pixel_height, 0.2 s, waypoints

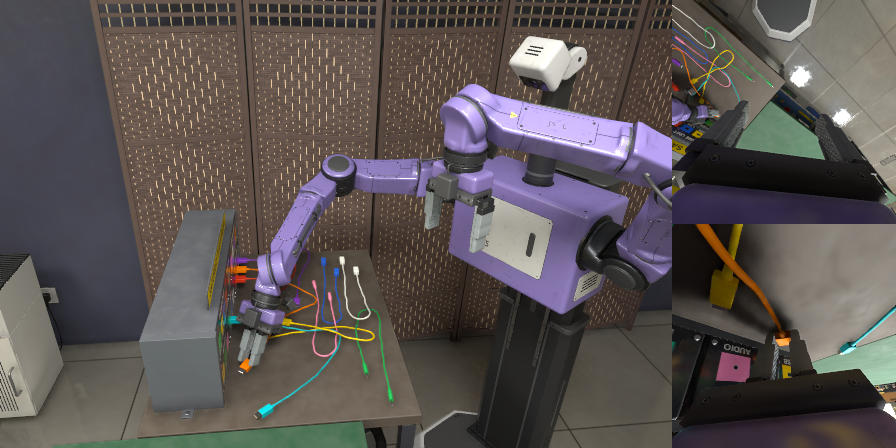R -186 795 875, -26 85 -45, 87 1 -49, 20. L 214 412 777, 0 100 0, 59 0 -81, 94. Camera 821, 1 46 89, 100 -1 0

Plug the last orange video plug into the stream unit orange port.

R253341048488499506480 L453231409500500500500
